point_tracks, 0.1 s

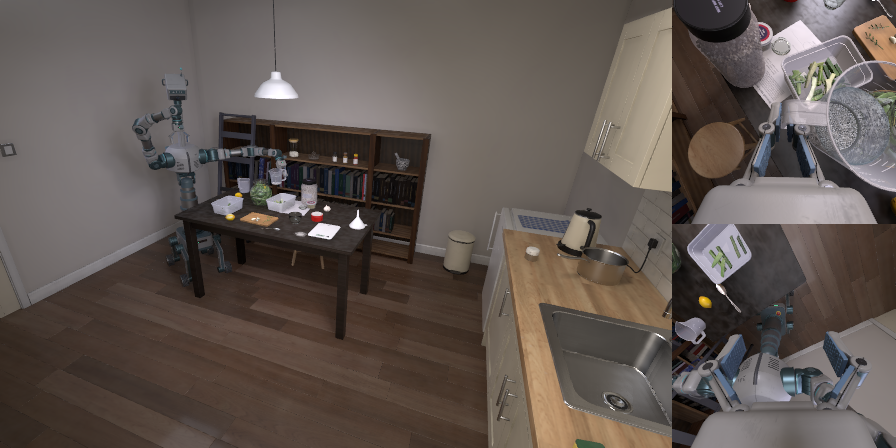R -1095 -571 2441, -3 91 40, -78 23 -58, 96. L -426 -411 2918, 37 89 -25, -81 18 -56, 6. Base. Camera 1022, 3 -92 -40
0: (176.8, 124.3, 2.393)
1: (187.9, 141.1, 2.475)
2: (170.7, 142.6, 2.408)
10: (279.7, 162.0, 2.948)
11: (283.0, 174.3, 2.910)
12: (285.8, 174.0, 2.925)
base: (0.000, 0.000, 0.000)

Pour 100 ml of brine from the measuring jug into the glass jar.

0: (176.8, 124.3, 2.393)
1: (187.8, 141.1, 2.475)
2: (170.6, 142.6, 2.408)
10: (279.7, 161.7, 2.947)
11: (283.2, 174.0, 2.911)
12: (285.3, 173.8, 2.922)
